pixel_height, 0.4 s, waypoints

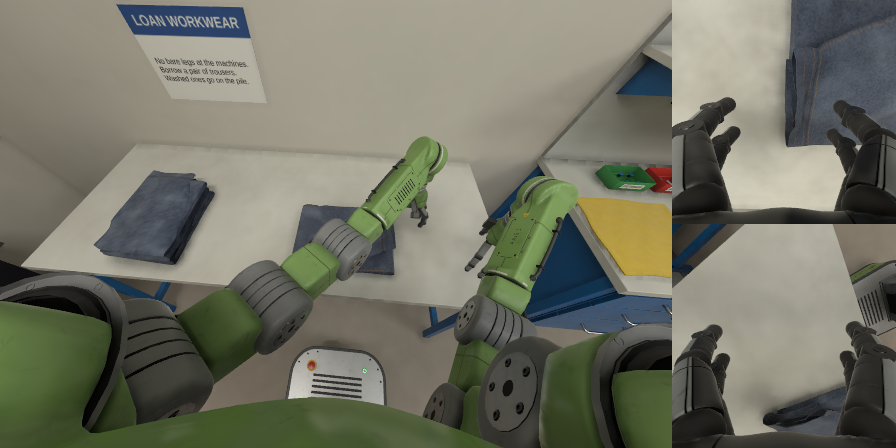R 443 611 314, 0 100 0, -58 0 -82, 126, tips 19 -74 146, 18 74 146, -18 75 146, -18 -74 146. L 216 604 436, 1 100 0, -100 1 9, 104, tips 19 60 147, 18 -60 147, -18 -60 147, -18 60 147. Base. Camera 730, 0 82 57, 100 0 0

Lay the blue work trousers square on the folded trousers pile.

R481251119500500500500t500501500i500500500m500500500r500500500 L392222105501500508482t500493500i500508500m500508501r500491500 B500500500
